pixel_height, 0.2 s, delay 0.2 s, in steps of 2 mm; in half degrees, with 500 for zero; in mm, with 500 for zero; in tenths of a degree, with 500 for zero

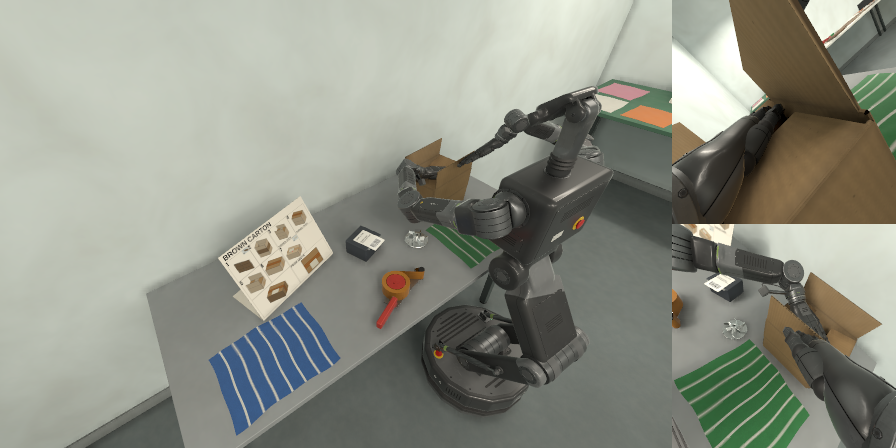R 560 797 1158, 3 93 -37, -83 23 52, 30, tips 56 104 75, 27 144 97, 4 153 102, -17 145 97, -40 123 85. L 422 953 1281, 40 91 12, -87 41 -27, 28, tips 52 -105 75, 26 -144 97, 4 -153 102, -17 -145 97, -39 -120 88. Base. Camera 1876, -5 67 74, 100 8 0

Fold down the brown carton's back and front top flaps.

R480169539500500500501t501499500i500500500m500500500r500500500l500499501 L438185461500500500501t507502499m501502502r499498498l499497496
